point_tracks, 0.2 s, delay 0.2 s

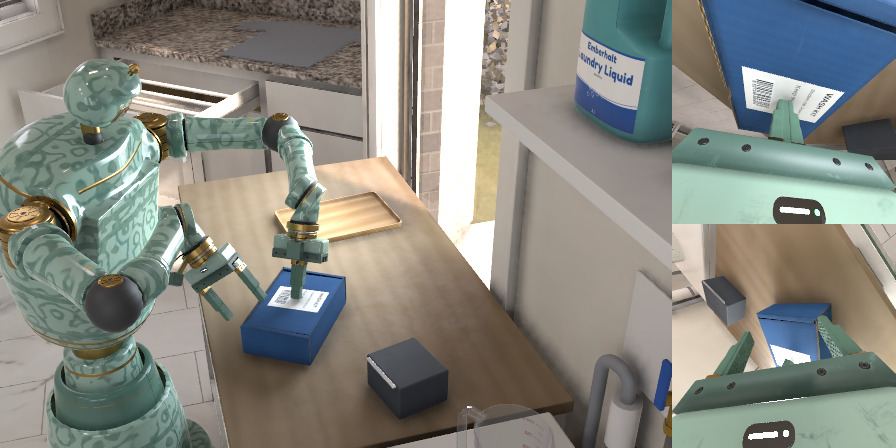R -186 161 1607, 60 77 20, -73 43 53, 90. L -85 148 1718, -10 99 10, 95 12 -29, 0. Base. Camera 1057, -3 -87 -49
0: (204.3, 257.8, 1.583)
1: (261.0, 292.8, 1.578)
2: (224.4, 313.7, 1.636)
10: (300.8, 236.5, 1.706)
11: (299.9, 292.5, 1.715)
12: (291.2, 291.1, 1.721)
base: (0.000, 0.000, 0.000)

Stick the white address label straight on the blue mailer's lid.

0: (203.9, 259.5, 1.562)
1: (260.2, 297.1, 1.560)
2: (221.7, 316.2, 1.617)
10: (284.9, 233.8, 1.717)
11: (284.0, 289.5, 1.726)
12: (275.3, 288.1, 1.732)
